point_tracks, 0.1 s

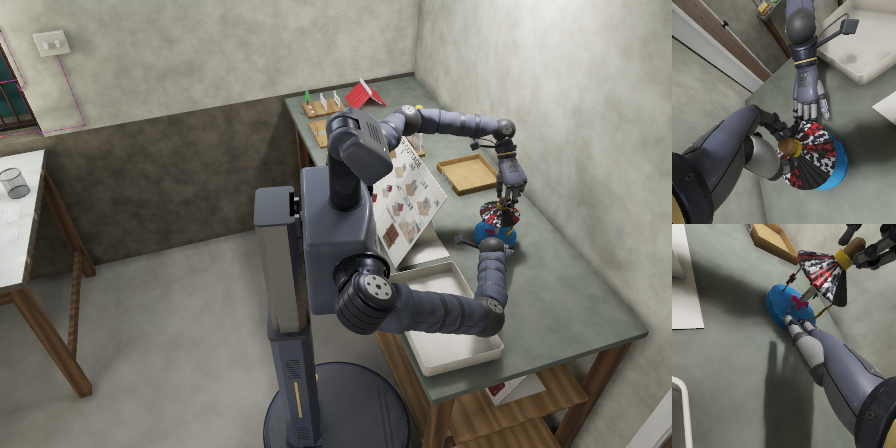R 492 140 1704, 5 71 70, 49 -63 60, 29, tips 56 104 74, 26 143 97, 4 153 102, -18 145 98, -39 121 88. L 540 -79 1703, 3 74 67, -24 -65 72, 33, tips 15 -23 124, 23 -70 126, 6 -71 126, -10 -40 66, -22 -39 60. Base. Camera 1273, -3 -74 -68
0: (493.2, 241.0, 1.620)
1: (484.9, 271.7, 1.689)
2: (489.8, 261.3, 1.719)
3: (0.056, 0.104, 0.074)
4: (0.026, 0.143, 0.097)
5: (0.004, 0.153, 0.102)
6: (-0.018, 0.145, 0.098)
7: (-0.039, 0.121, 0.088)
10: (509.4, 168.6, 1.622)
11: (498.4, 193.6, 1.722)
12: (506.1, 203.7, 1.683)
13: (0.015, -0.023, 0.124)
14: (0.023, -0.070, 0.126)
15: (0.006, -0.071, 0.126)
16: (-0.010, -0.040, 0.066)
17: (-0.022, -0.039, 0.060)
base: (0.000, 0.000, 0.000)

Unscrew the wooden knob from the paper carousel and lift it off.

0: (493.3, 242.6, 1.625)
1: (485.2, 272.4, 1.696)
2: (488.5, 265.5, 1.717)
4: (0.026, 0.144, 0.097)
5: (0.005, 0.140, 0.115)
7: (-0.040, 0.122, 0.086)
10: (510.0, 169.1, 1.622)
11: (502.5, 193.8, 1.722)
12: (502.9, 204.2, 1.684)
16: (-0.010, -0.041, 0.066)
17: (-0.021, -0.039, 0.060)
